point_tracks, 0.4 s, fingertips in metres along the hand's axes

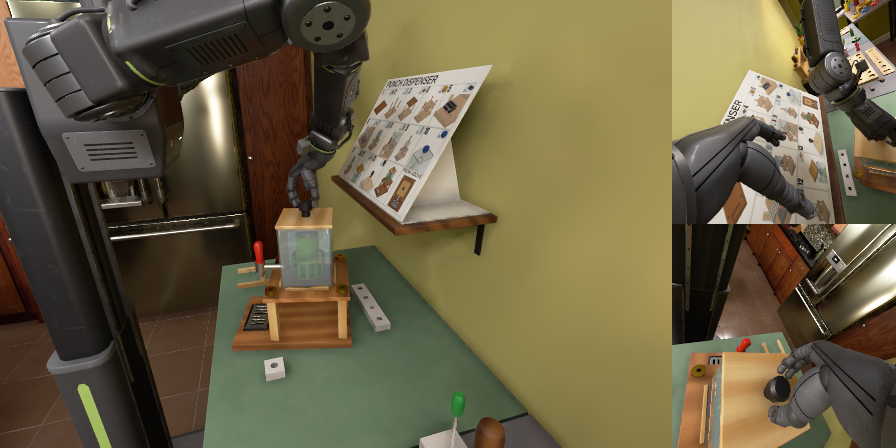R -70 -48 745, 9 95 30, -72 -14 68, 40, tips 7 14 104, 21 65 105, 6 69 105, -8 34 50, -18 33 45. L 4 -315 810, 2 93 36, -73 -23 65, 79, tips 12 7 104, 20 -86 105, 6 -85 105, -8 -33 55, -18 -33 50. Base. Camera 549, -2 -93 -36
0: (297.8, 147.8, 0.709)
1: (313.2, 203.0, 0.724)
2: (295.6, 200.4, 0.765)
3 thumb: (0.007, 0.014, 0.104)
4 index: (0.021, 0.065, 0.105)
5 middle: (0.006, 0.069, 0.105)
6 ring: (-0.008, 0.034, 0.050)
7 little: (-0.018, 0.033, 0.045)
10: (335.7, 40.3, 0.767)
11: (322.5, 95.8, 0.842)
12: (351.9, 95.1, 0.777)
13 thumb: (0.012, 0.007, 0.104)
14 index: (0.020, -0.086, 0.105)
15 middle: (0.006, -0.085, 0.105)
16 ring: (-0.008, -0.033, 0.055)
17 little: (-0.018, -0.033, 0.050)
base: (0.000, 0.000, 0.000)

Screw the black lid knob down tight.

0: (298.4, 142.9, 0.710)
1: (311.0, 199.0, 0.719)
2: (297.2, 195.4, 0.769)
3 thumb: (0.012, 0.012, 0.105)
4 index: (0.020, 0.068, 0.105)
5 middle: (0.006, 0.068, 0.105)
6 ring: (-0.008, 0.034, 0.053)
7 little: (-0.018, 0.033, 0.048)
10: (335.5, 40.3, 0.766)
11: (322.3, 95.7, 0.842)
12: (351.7, 95.0, 0.777)
13 thumb: (0.012, 0.006, 0.105)
14 index: (0.020, -0.085, 0.106)
15 middle: (0.005, -0.085, 0.105)
17 little: (-0.017, -0.033, 0.049)
